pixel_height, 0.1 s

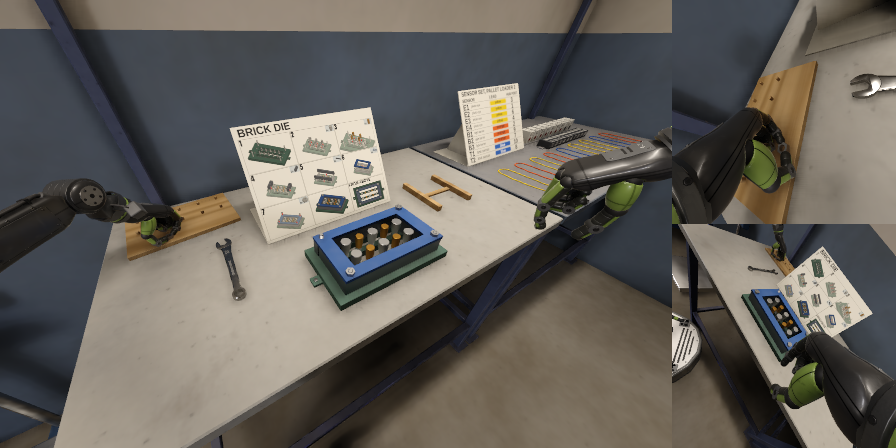R 356 237 293, 0 100 0, -87 0 50, 19, tips 15 23 124, 15 71 126, 7 43 74, -10 40 66, -21 40 60. L -449 432 480, 0 100 0, -25 0 -97, 5, tips 18 -32 106, 18 -60 107, 7 -44 71, -10 -40 63, -21 -39 57. Base. Camera 439, 0 62 78, 100 0 0

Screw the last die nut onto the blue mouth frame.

R559226202500500500501t500499500i500500499m500500500r500500500l500500500 L169237011500500500495t500492497i501509497m500500498r500500498l501499498 B500500500
